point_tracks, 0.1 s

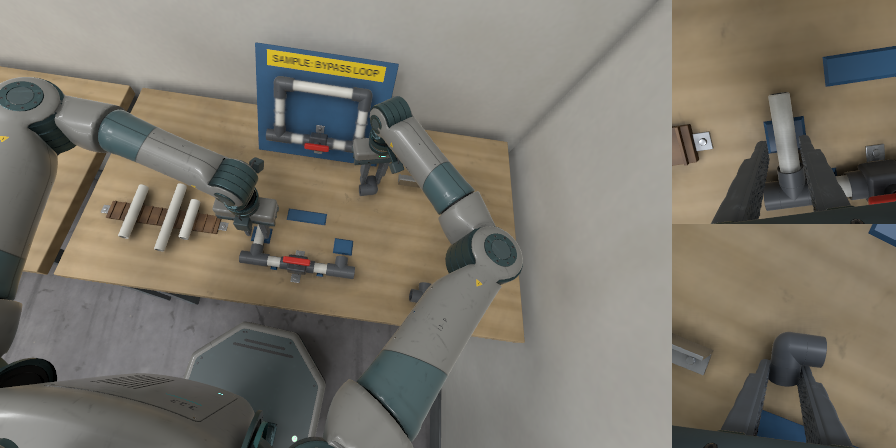R 98 -128 903, -7 37 93, -99 10 -11, 32. L -204 20 819, -6 37 93, 99 14 1, 36. Base. Camera 819, 6 -37 -93
0: (377.2, 154.4, 0.792)
1: (378.1, 177.7, 0.906)
2: (360.3, 179.2, 0.900)
10: (247.7, 212.0, 0.708)
11: (267.3, 232.1, 0.819)
12: (246.1, 229.0, 0.819)
base: (0.000, 0.000, 0.000)

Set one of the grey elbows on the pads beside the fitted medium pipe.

0: (373.7, 149.0, 0.764)
1: (373.5, 173.0, 0.878)
2: (359.2, 176.3, 0.871)
10: (227.2, 203.1, 0.679)
11: (250.5, 225.2, 0.790)
12: (228.4, 222.0, 0.790)
